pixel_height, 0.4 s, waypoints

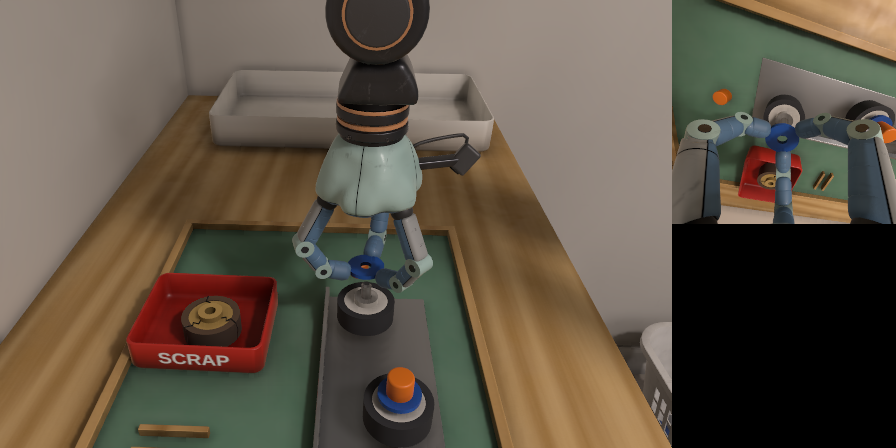R 33 334 432, 1 100 0, -28 0 -96, 31, tips 0 -24 132, 20 11 132, -21 11 132. Base. Camera 422, 0 54 84, 100 -1 0

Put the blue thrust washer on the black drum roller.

R365293063500500500485t500502499i497499499m504499498
